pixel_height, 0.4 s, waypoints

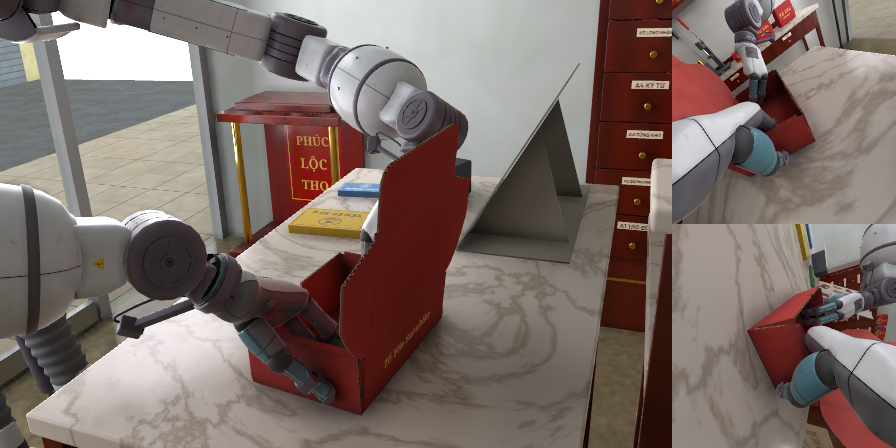R -38 452 658, 56 77 -32, 42 7 91, 3, tips 21 49 153, 29 74 154, 5 70 151. L 54 453 899, -1 100 0, 49 0 87, 4, tips 23 -64 149, 29 -87 154, 6 -89 153. Base. Camera 482, -2 36 93, 100 6 0

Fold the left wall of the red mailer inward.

R325382030500500500497t502528488i500488496m501487493 L388286029500500500504t500502500i500498500m500498500 B500500500
